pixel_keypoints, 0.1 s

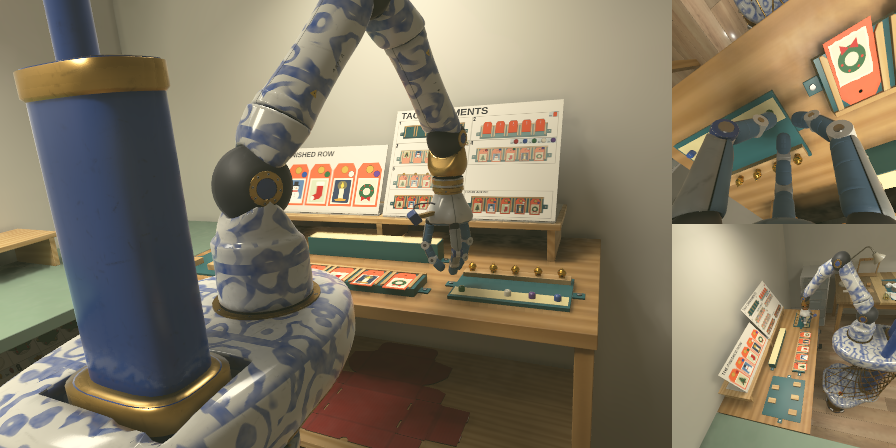R 230 82 991, 8 97 23, -5 -23 97, 21, tips 0 -18 146, 16 9 147, -16 9 147. Base. Camera 1248, -9 -97 -24

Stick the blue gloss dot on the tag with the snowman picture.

R640473472645568472638558473i500500500m500500500 B500500500
